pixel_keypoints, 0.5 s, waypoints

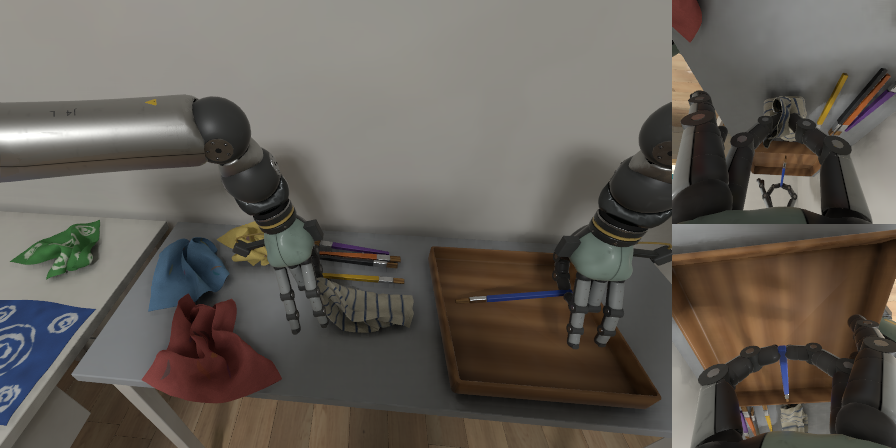R 394 124 563, 0 76 65, -9 65 -75, 3, tips 0 -13 128, 23 77 145, 0 8 130, -23 87 141. L -35 104 579, 34 73 59, 10 -65 75, 0, tips 0 13 146, 23 -86 142, 0 -4 148, -23 -77 145. Base. Camera 552, 0 -76 -65

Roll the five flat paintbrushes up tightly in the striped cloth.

R762531500723599497728612504t500509495i500501500m500485490r500501500 L451513498t500481491i500498498m500529483r500500500
